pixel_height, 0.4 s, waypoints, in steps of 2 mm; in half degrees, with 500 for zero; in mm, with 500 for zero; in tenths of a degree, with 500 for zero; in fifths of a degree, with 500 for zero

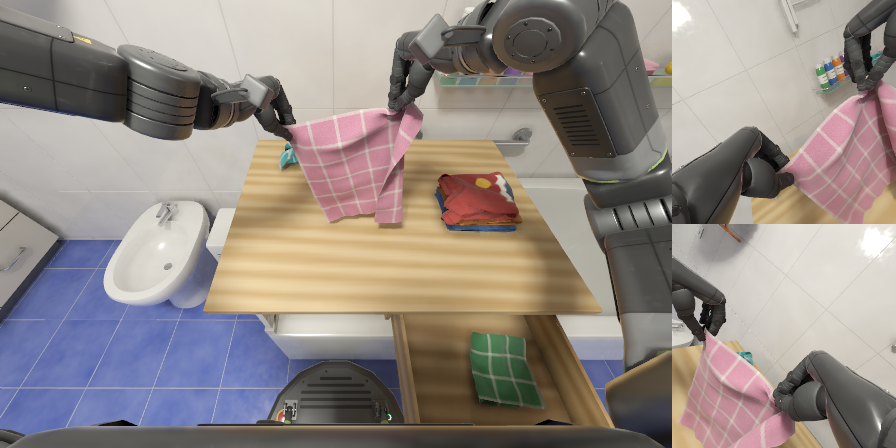R 102 203 410, -13 94 30, -38 -33 86, 0, tips 14 42 124, 22 49 125, 4 48 127, -13 47 121, -28 49 109. L -88 258 412, 32 90 30, -21 37 -90, 0, tips 14 -40 125, 21 -52 126, 4 -51 126, -12 -47 121, -28 -49 110. Base. Head 0 50. Camera 1366, 0 80 61, 100 0 0

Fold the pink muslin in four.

R397110576501510500500t502513495i499494497m500496497r500501500l500500500 L279123563502496516500t501486495i499510496m500505498r500500500l500500500 B499500500
